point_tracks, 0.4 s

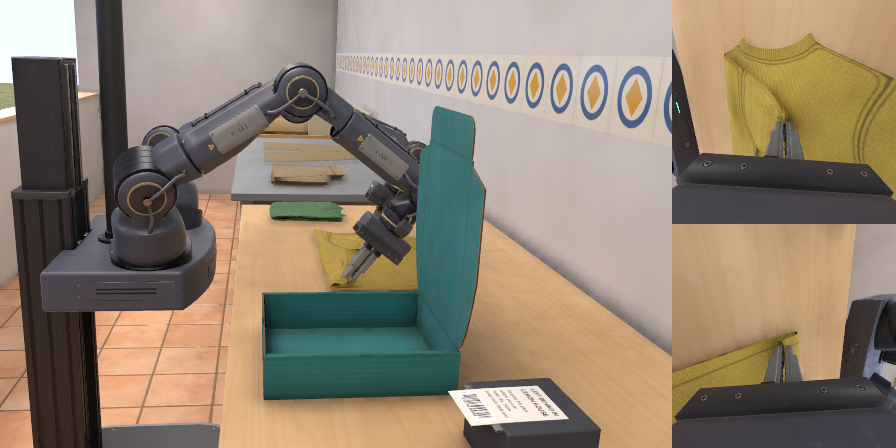R 31 102 1340, -63 76 12, -76 -59 -25, 3. L 85 23 1646, -49 86 16, 86 46 22, 3. Base. Camera 458, 3 -97 -25
0: (388.6, 227.9, 1.326)
1: (354.9, 276.4, 1.343)
2: (346.1, 269.7, 1.337)
10: (393.5, 190.8, 1.627)
11: (372.9, 234.4, 1.649)
12: (365.2, 230.3, 1.644)
base: (0.000, 0.000, 0.000)

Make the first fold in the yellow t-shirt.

0: (388.7, 227.0, 1.326)
1: (358.4, 278.1, 1.345)
2: (342.6, 266.0, 1.335)
10: (393.9, 190.5, 1.626)
11: (376.6, 235.8, 1.650)
12: (362.2, 228.2, 1.641)
